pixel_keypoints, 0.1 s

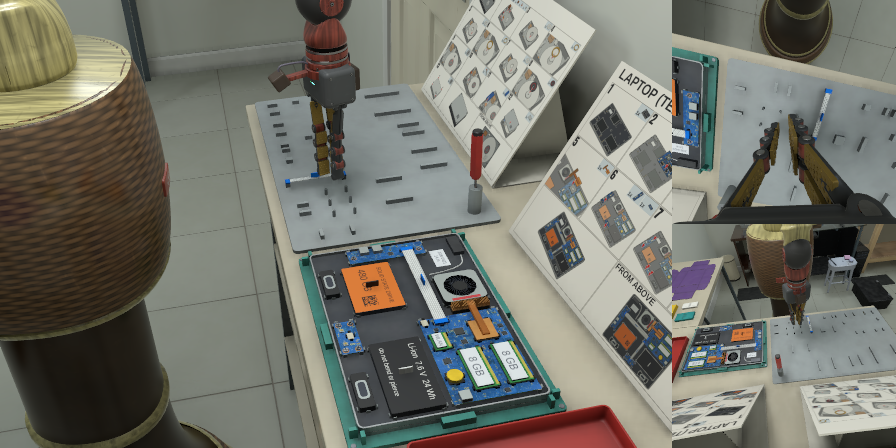R -4 -97 1232, 5 83 55, -44 -48 76, 15. Camera 1539, -5 -83 -56

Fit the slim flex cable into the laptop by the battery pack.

R482298528488402529483390526
